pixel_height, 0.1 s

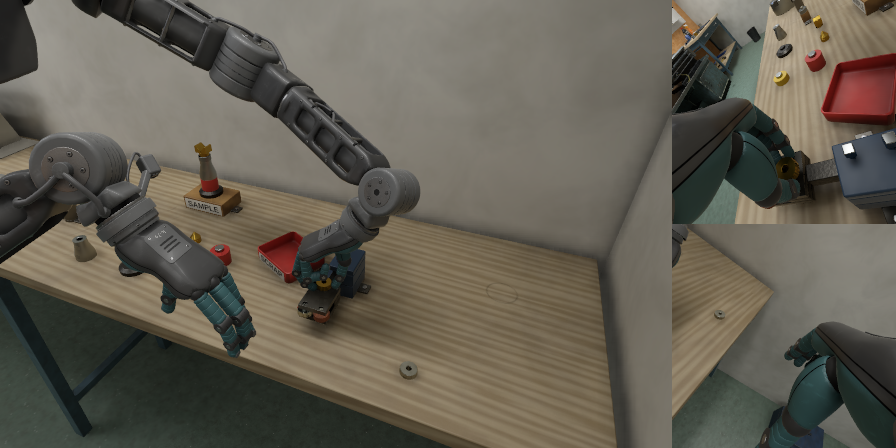R -164 397 383, 0 100 0, 92 0 -40, 96, tips 15 -12 123, 21 106 124, 4 106 125, -13 107 122. L -25 519 588, 0 100 0, 100 0 -9, 23, tips 15 -27 124, 24 -66 125, 6 -66 125, -10 -41 66. Base. Camera 597, 0 56 83, 100 1 0

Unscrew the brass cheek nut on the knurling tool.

R205317200 L323280078500436500484t501490498i499503499m500506498r500500497 B500500500
